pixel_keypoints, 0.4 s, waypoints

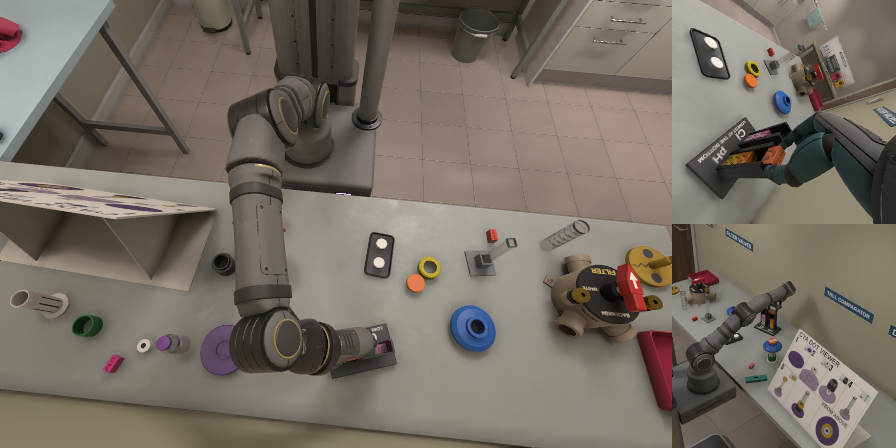R 29 217 503, 3 61 79, 98 -18 11, 16, tips 13 19 105, 13 56 106, 5 38 52. Base. Camera 680, 3 -42 -91

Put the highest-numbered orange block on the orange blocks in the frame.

R517655500505695499528686501t500496500i500504500m500500500 B500499500
